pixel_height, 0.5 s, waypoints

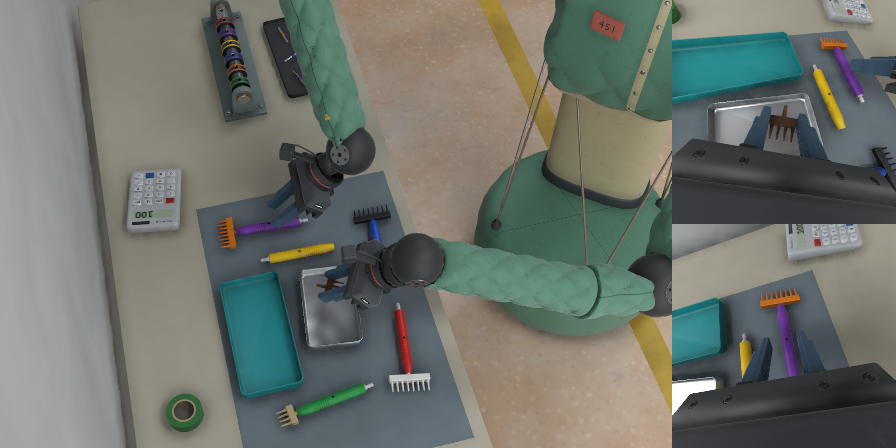R -146 1503 1047, -68 72 -13, -19 0 98, 35. L -45 1499 883, -71 68 18, 24 0 97, 35. Camera 1555, -2 83 56, 100 2 0

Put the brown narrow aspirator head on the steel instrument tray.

R275216036 L329289040500500500465
